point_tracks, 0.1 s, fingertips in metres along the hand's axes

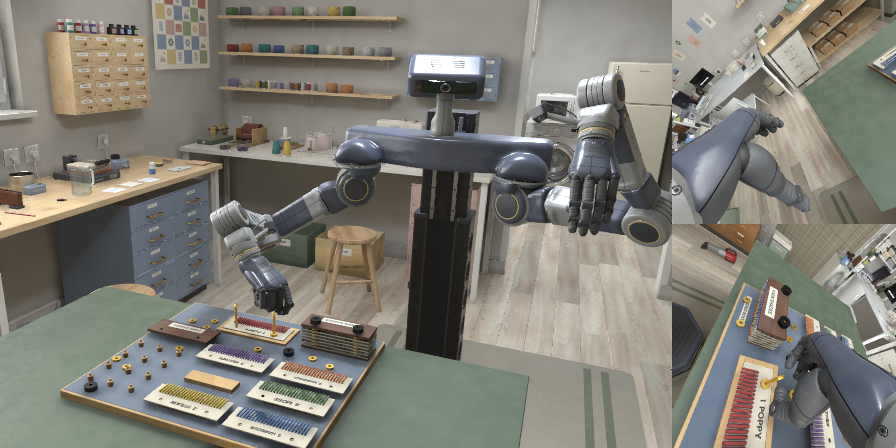R -144 205 1317, -1 95 30, 79 19 -59, 14, tips 17 26 106, 17 68 107, 6 43 74, -10 40 66, -21 39 59. L 423 -11 1017, -3 96 29, 36 -26 90, 96, tips 15 12 123, 21 -106 124, 4 -106 125, -13 -107 122, -28 -104 102. Base. Camera 1482, 3 -96 -29
0: (270.4, 263.8, 1.281)
1: (266.3, 310.8, 1.327)
2: (277.1, 315.0, 1.307)
3 thumb: (0.017, 0.026, 0.106)
4 index: (0.017, 0.068, 0.107)
5 middle: (0.006, 0.043, 0.074)
6 ring: (-0.010, 0.040, 0.066)
7 little: (-0.021, 0.039, 0.059)
10: (585.7, 149.1, 0.982)
11: (574.8, 209.0, 1.069)
12: (575.7, 225.6, 0.965)
13 thumb: (0.015, 0.012, 0.123)
14 index: (0.021, -0.106, 0.124)
15 middle: (0.004, -0.106, 0.125)
16 ring: (-0.013, -0.107, 0.122)
17 little: (-0.028, -0.104, 0.102)
base: (0.000, 0.000, 0.000)

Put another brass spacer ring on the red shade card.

0: (260.7, 257.7, 1.288)
1: (257.7, 304.5, 1.335)
2: (266.9, 309.1, 1.312)
5 middle: (0.006, 0.044, 0.073)
10: (585.6, 149.0, 0.982)
11: (574.6, 208.9, 1.069)
12: (575.6, 225.5, 0.965)
